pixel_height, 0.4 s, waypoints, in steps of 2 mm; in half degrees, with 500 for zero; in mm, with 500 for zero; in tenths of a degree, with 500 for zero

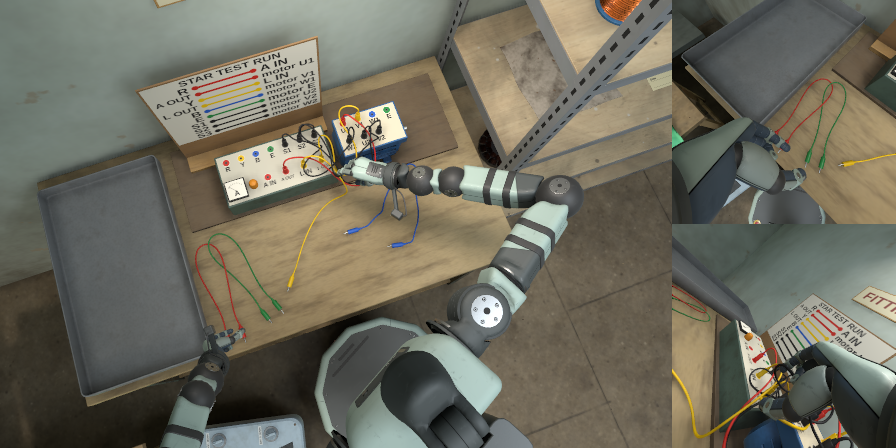R 30 1264 429, -45 88 16, -83 -48 29, 27, tips 12 12 104, 12 67 106, 6 37 62, -8 34 56. L -239 1256 48, 56 65 51, 76 -65 0, 17, tips 13 -19 104, 13 -60 105, 5 -37 62, -8 -34 56. Base. Camera 2268, 0 97 24, 100 0 0

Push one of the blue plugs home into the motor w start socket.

R352173521500500500498t500501500i500498500m500500500r500500500 L234331506500500500501t500500500i500500500m500500500r500500500
